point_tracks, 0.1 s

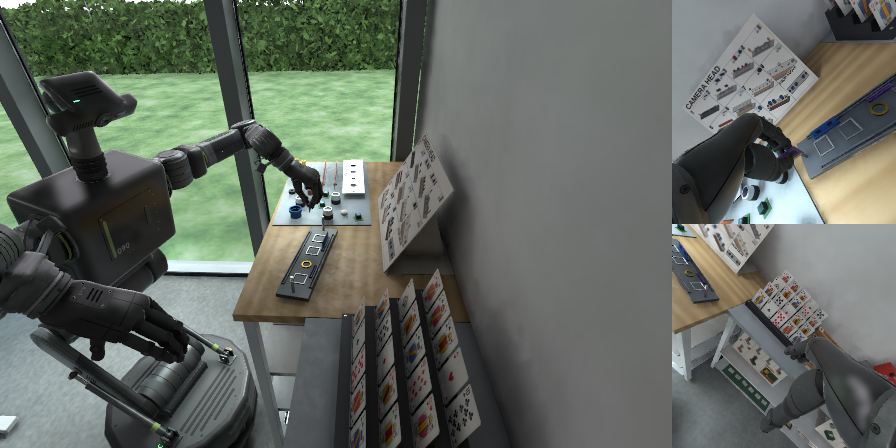R -286 180 506, 3 83 55, 99 -12 12, 96, tips 15 -12 123, 21 106 124, 4 106 125, -13 107 122, -28 104 102. L -78 -65 1075, 14 80 59, -96 -3 26, 0, tips 16 -40 124, 24 -53 125, 7 -53 125, -10 -42 56, -22 -42 51. Base. Camera 654, -3 -83 -55
0: (107.0, 285.9, 0.440)
1: (97.2, 352.4, 0.500)
2: (180.5, 339.9, 0.513)
3: (0.015, -0.012, 0.123)
4: (0.021, 0.106, 0.124)
5: (0.004, 0.106, 0.125)
6: (-0.013, 0.107, 0.122)
7: (-0.028, 0.104, 0.102)
10: (302.4, 167.8, 1.004)
11: (306.8, 202.1, 1.077)
12: (312.9, 202.2, 1.072)
13: (0.016, -0.040, 0.124)
14: (0.024, -0.053, 0.125)
15: (0.007, -0.053, 0.125)
16: (-0.010, -0.042, 0.056)
17: (-0.022, -0.042, 0.051)
base: (0.000, 0.000, 0.000)

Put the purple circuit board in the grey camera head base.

0: (107.0, 286.2, 0.440)
1: (97.3, 352.7, 0.499)
2: (180.6, 340.1, 0.513)
10: (302.3, 178.3, 0.957)
11: (307.0, 213.3, 1.031)
12: (313.5, 213.5, 1.025)
13: (0.016, -0.055, 0.118)
14: (0.022, -0.047, 0.122)
15: (0.006, -0.045, 0.121)
